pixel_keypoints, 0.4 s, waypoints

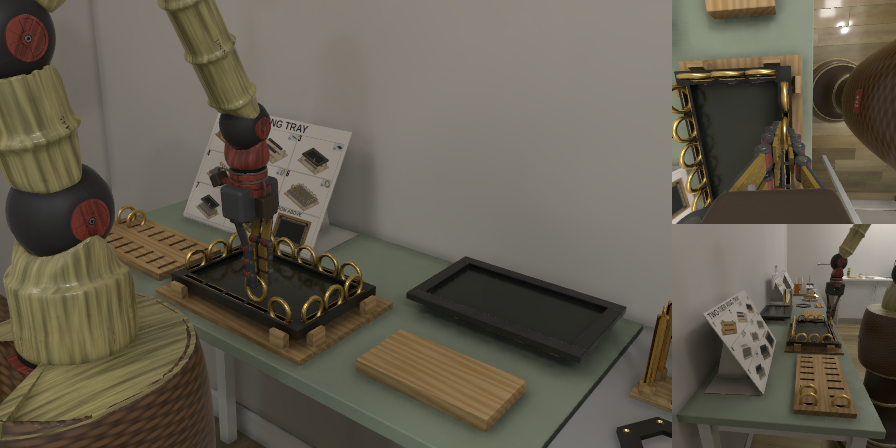R -142 92 1224, 2 91 41, -63 33 -70, 7. Base. Camera 635, 2 -93 -37

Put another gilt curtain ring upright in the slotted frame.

R415492501424580499416586503 B500500500
